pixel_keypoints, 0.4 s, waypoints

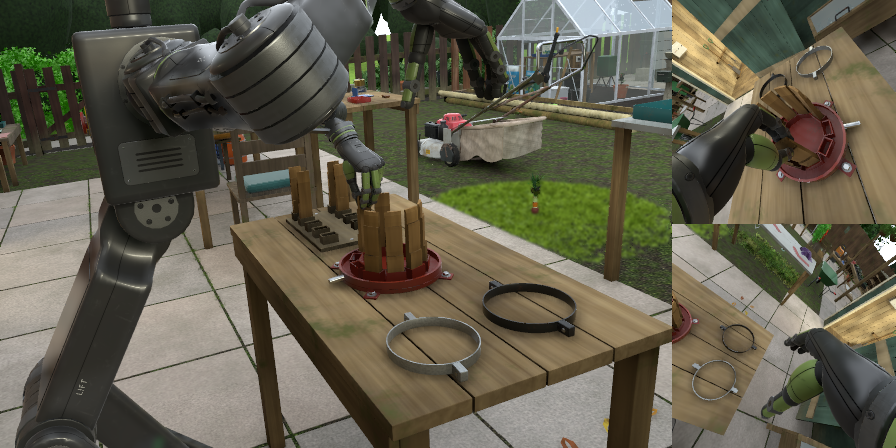R 147 -172 773, 7 94 32, 92 -19 34, 96, tips 15 -12 123, 21 106 124, 4 106 125, -13 107 122, -28 104 102. L 59 -49 1289, 10 96 27, -64 -15 76, 3, tips 15 -38 124, 24 -56 125, 6 -56 125, -10 -42 56, -22 -41 51. Base. Camera 1286, -8 -94 -32

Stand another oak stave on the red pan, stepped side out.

R608162500571313500645299500 L521388501523468499528470503t500501500i500499500m500499500r500500500l501500501 B499501500
